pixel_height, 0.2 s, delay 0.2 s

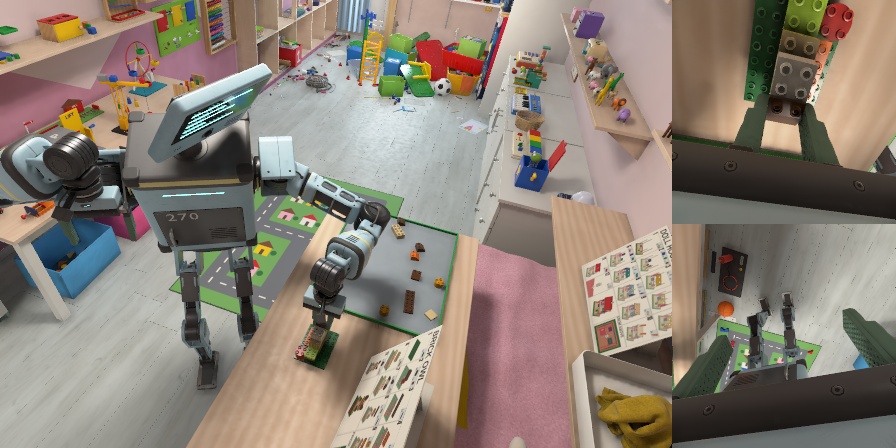R -468 656 674, 0 100 0, -98 0 -19, 110. L 37 1005 722, -1 100 -1, -94 0 34, 31. Base. Camera 1081, 5 65 76, 100 -8 0

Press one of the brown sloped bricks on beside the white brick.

R103236425 L321324067500500500471 B500500500
